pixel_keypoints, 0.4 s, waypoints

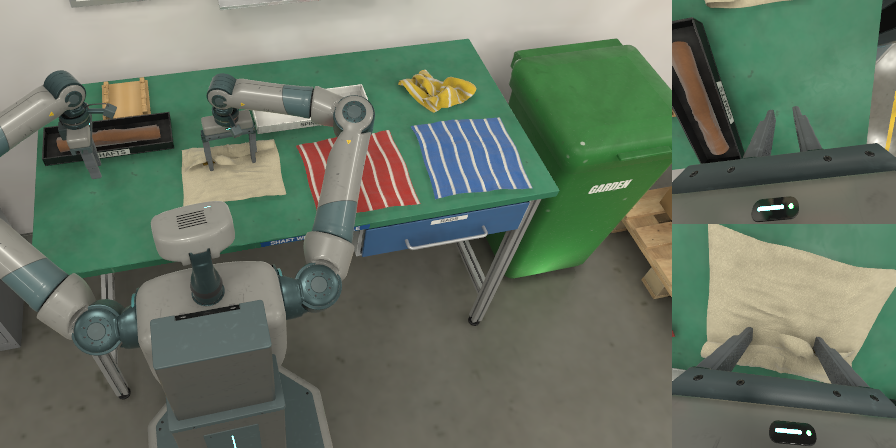R -296 -179 1774, -4 60 80, -96 21 -21, 110. L -618 -144 1598, -5 60 80, 24 78 -58, 32. Base. Camera 2195, 5 -60 -80

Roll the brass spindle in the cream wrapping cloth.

R392355492416395492374407493
